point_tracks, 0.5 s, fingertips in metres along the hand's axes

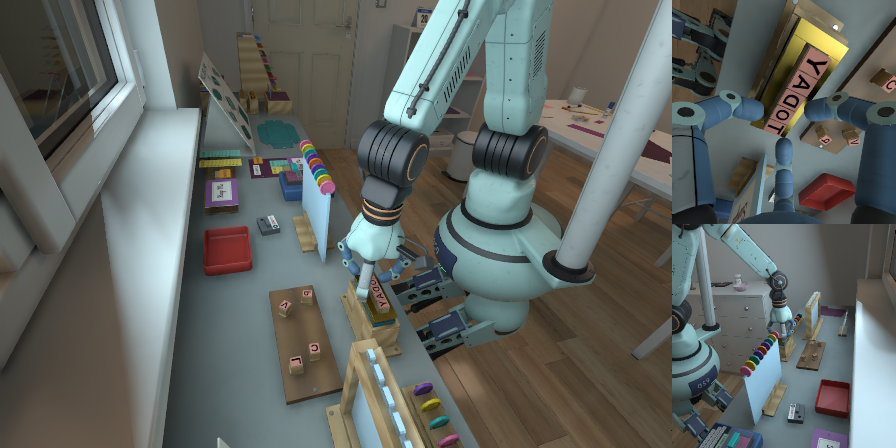R 56 106 579, -8 80 59, -97 8 -24, 42, tips 0 -29 133, 25 14 133, -25 15 133. Camera 515, 8 -80 -59
0: (376.5, 229.4, 0.508)
1: (382.0, 279.7, 0.586)
2: (349.5, 283.8, 0.571)
3 thumb: (0.000, -0.029, 0.133)
4 index: (0.025, 0.014, 0.133)
5 middle: (-0.025, 0.015, 0.133)

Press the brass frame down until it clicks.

0: (383.1, 239.9, 0.488)
1: (387.7, 290.0, 0.567)
2: (354.5, 295.6, 0.551)
3 thumb: (0.000, -0.030, 0.133)
4 index: (0.025, 0.014, 0.132)
5 middle: (-0.026, 0.015, 0.133)
